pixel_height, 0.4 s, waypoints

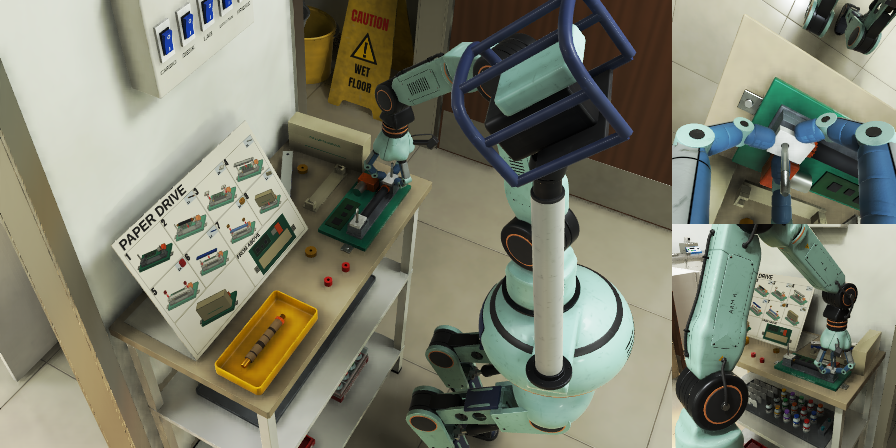R 129 1230 1323, 0 100 0, -51 0 -86, 23, tips 0 -17 131, 19 8 133, -19 8 133. Base. Camera 1272, 0 72 69, 100 0 0

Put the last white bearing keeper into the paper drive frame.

R391178041500500500485t500500499i496499499m504500499
